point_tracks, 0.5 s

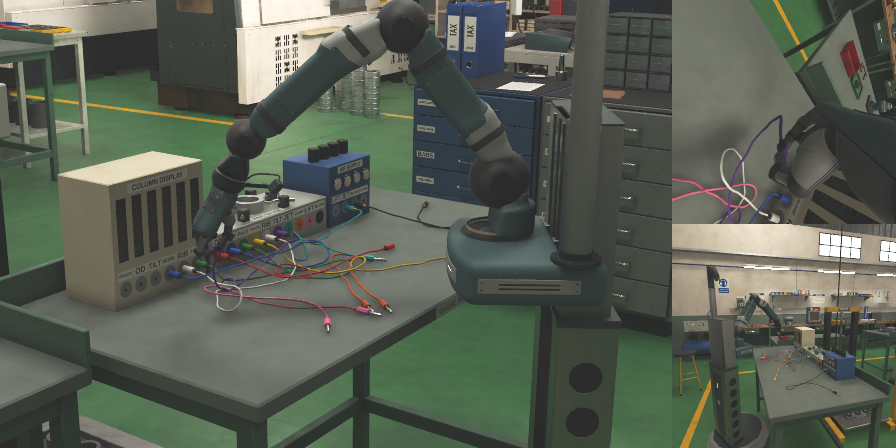R -234 53 2051, 0 70 71, -68 52 -52, 1, tips 19 36 107, 18 59 108, 6 45 62. Base. Camera 767, 0 -96 -28
0: (209.9, 206.4, 1.965)
1: (219.1, 247.2, 2.057)
2: (211.0, 253.0, 2.046)
3: (0.019, 0.036, 0.107)
4: (0.018, 0.059, 0.108)
5: (0.006, 0.045, 0.062)
base: (0.000, 0.000, 0.000)

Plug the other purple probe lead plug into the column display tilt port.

0: (195.5, 239.2, 2.034)
1: (185.1, 264.8, 2.136)
2: (178.9, 271.2, 2.123)
3: (0.022, 0.060, 0.088)
4: (0.023, 0.037, 0.092)
5: (0.006, 0.045, 0.063)
